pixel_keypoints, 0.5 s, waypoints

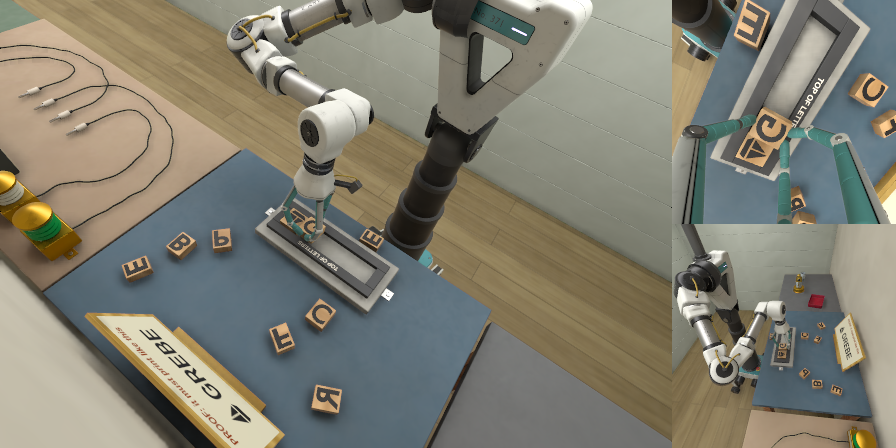R -71 18 850, -18 64 75, -58 54 -61, 38, tips 0 -54 201, 10 7 200, -9 7 199. Base. Camera 779, 11 -57 -81

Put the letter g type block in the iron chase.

R471467505475505506462523521t500510500i498493498m502493499 B500500500
